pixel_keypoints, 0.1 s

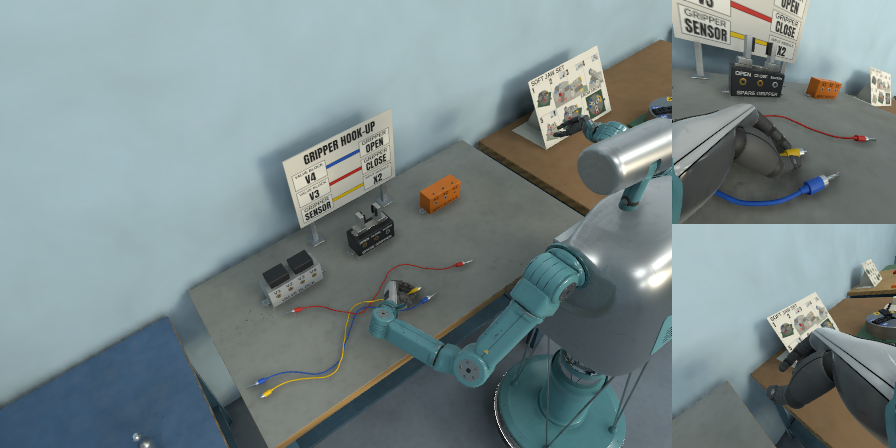R 783 -328 1659, -61 13 78, 53 -66 53, 15, tips 15 26 124, 15 68 125, 6 44 74. L 250 219 1545, 80 6 59, 42 65 -63, 5, tips 18 -32 125, 16 -61 125, 6 -44 74. Base. Camera 1301, -14 -68 -72

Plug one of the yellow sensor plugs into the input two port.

R755344500t500500500i500500500m500501500 L548600501576601503574596499t497495500i500505500m500500500 B500500500
